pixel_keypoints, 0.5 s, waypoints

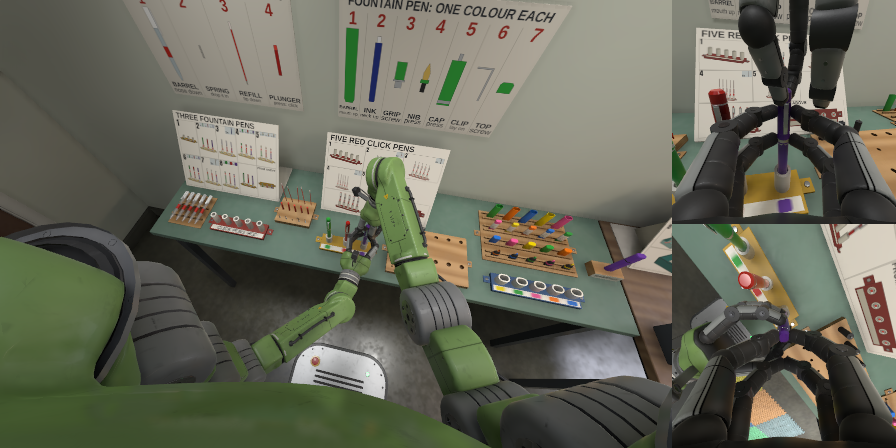R 115 17 800, 0 52 86, 68 -63 38, 7, tips 19 -11 145, 18 12 146, -18 4 145, -18 -5 145. L 100 33 842, 36 -79 50, 93 31 -19, 11, tips 19 13 146, 18 -14 147, -18 -14 146, -18 13 145. Base. Camera 839, 0 -52 -86

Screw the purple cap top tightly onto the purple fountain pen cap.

R539475497532510501536506494t500532479i500454465m500459465r500541465 L517560500531515501525512499t500494498i500508497m500510496r500492497 B500500500
